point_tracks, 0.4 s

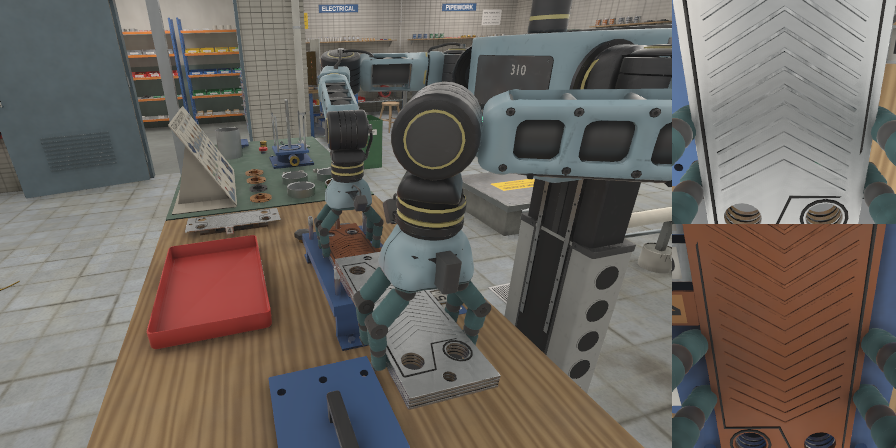R 26 37 770, 3 91 41, -97 14 -22, 83, tips 19 -49 131, 19 50 132, -19 50 132, -19 -49 132. L 87 119 416, 2 89 46, 97 -14 22, 83, tips 19 49 131, 19 -50 132, -19 -50 132, -19 50 132. Base. Camera 1291, -3 -91 -41
0: (346.8, 183.8, 0.720)
1: (372.7, 237.7, 0.781)
2: (322.7, 245.3, 0.758)
3: (0.019, -0.049, 0.131)
4: (0.019, 0.050, 0.132)
5: (-0.019, 0.050, 0.132)
6: (-0.019, -0.049, 0.132)
10: (426.2, 236.7, 0.360)
11: (459.4, 325.0, 0.427)
12: (370.6, 344.1, 0.404)
13: (0.019, 0.049, 0.131)
14: (0.019, -0.050, 0.132)
15: (-0.019, -0.050, 0.132)
16: (-0.019, 0.050, 0.132)
base: (0.000, 0.000, 0.000)

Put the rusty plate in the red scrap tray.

0: (346.8, 172.9, 0.712)
1: (369.2, 229.2, 0.771)
2: (325.8, 235.2, 0.751)
3: (0.019, -0.021, 0.129)
4: (0.019, 0.006, 0.124)
5: (-0.019, 0.005, 0.124)
6: (-0.019, -0.006, 0.125)
10: (426.7, 235.3, 0.359)
11: (453.4, 324.9, 0.425)
12: (377.4, 341.2, 0.405)
13: (0.019, 0.020, 0.129)
14: (0.019, -0.006, 0.125)
15: (-0.019, -0.006, 0.125)
16: (-0.019, 0.006, 0.125)
